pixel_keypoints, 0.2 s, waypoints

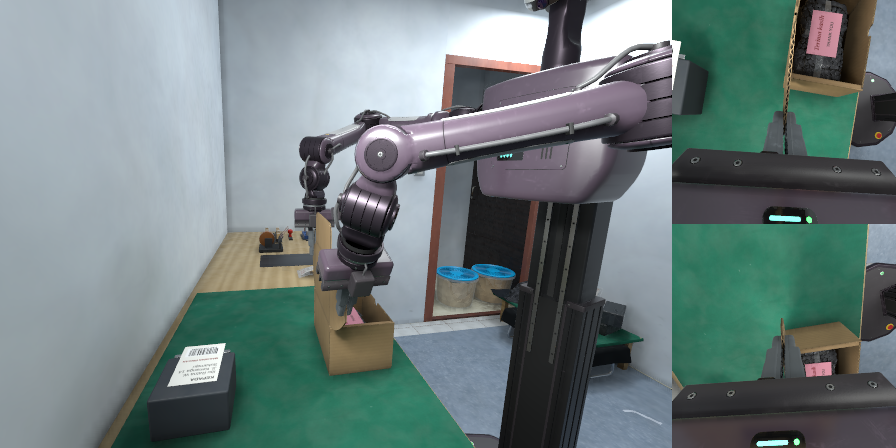R -64 77 871, -2 98 18, 99 0 14, 2. L 14 147 534, -15 81 57, 95 -3 30, 2. Base. Camera 442, 3 -98 -18

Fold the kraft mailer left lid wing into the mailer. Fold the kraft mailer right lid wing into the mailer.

R481477501478538502483538499 L530547512517620508508622508 B500500500
